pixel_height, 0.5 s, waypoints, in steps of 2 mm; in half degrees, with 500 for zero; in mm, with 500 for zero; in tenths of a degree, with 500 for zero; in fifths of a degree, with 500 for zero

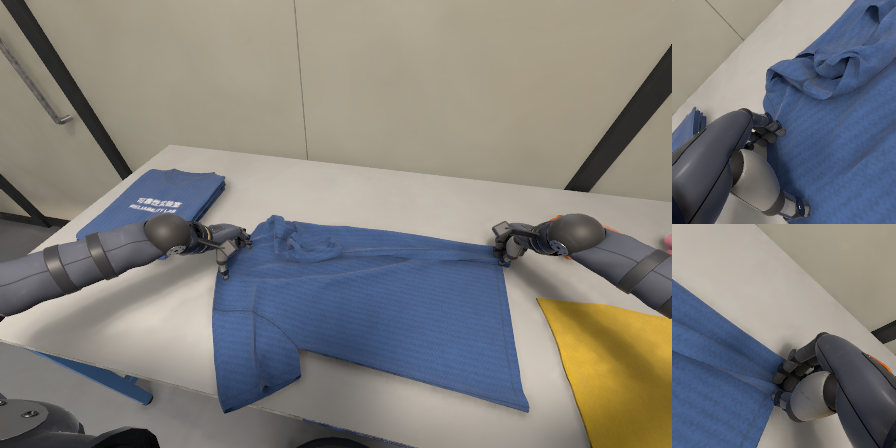R 406 529 414, 0 100 0, 20 0 98, 5, tips 15 38 124, 22 58 125, 4 58 125, -12 58 122, -28 59 109. L -248 541 417, 0 100 0, -28 0 -96, 83, tips 14 2 125, 21 -96 125, 3 -96 125, -13 -97 122, -27 -94 107. Base. Head 12 45. Camera 1357, 0 71 71, 100 0 0

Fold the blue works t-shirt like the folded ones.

R502259415500501500522t500489501i499509500m500509500r500509500l500510500 L236257410500501500501t500500500i499501500m501500501r500500500l499497499 B500500500
